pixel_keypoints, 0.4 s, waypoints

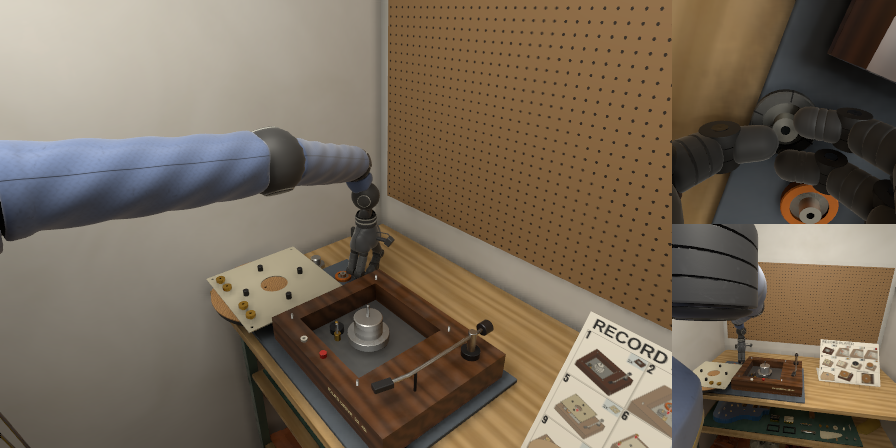R 93 156 1347, 5 88 47, -60 40 -69, 3, tips 0 -15 159, 15 15 162, -15 5 158. Base. Camera 796, -5 -88 -47

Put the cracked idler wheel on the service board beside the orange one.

R529525499532575497529578502t500506497i500489494m500500500 B500500500
